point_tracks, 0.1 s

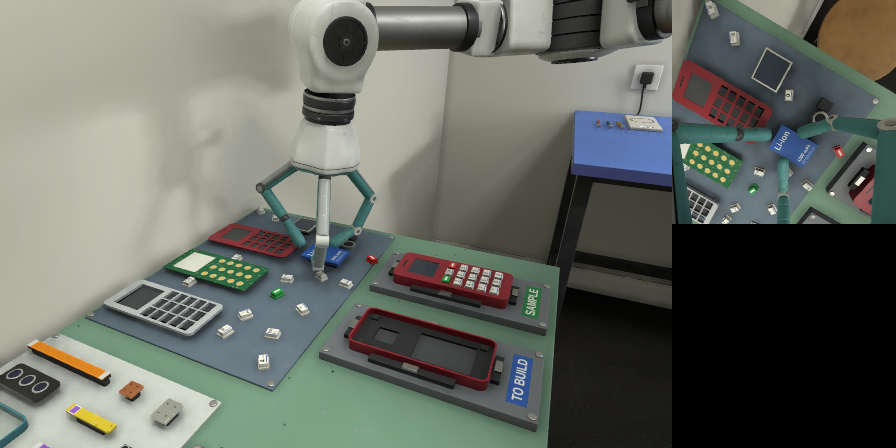R -28 56 614, -9 88 47, 89 28 -35, 39, tips 0 -24 166, 24 12 167, -24 13 167. Base. Camera 1105, -1 -90 -43
0: (321.1, 183.3, 0.557)
1: (295.6, 257.3, 0.624)
2: (333.6, 270.9, 0.603)
3: (0.000, -0.024, 0.166)
4: (0.024, 0.012, 0.167)
5: (-0.024, 0.013, 0.167)
base: (0.000, 0.000, 0.000)

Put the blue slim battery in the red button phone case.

0: (321.2, 181.8, 0.557)
1: (300.6, 257.8, 0.621)
2: (328.5, 267.8, 0.606)
3: (0.000, -0.023, 0.166)
4: (0.020, 0.011, 0.166)
5: (-0.020, 0.011, 0.166)
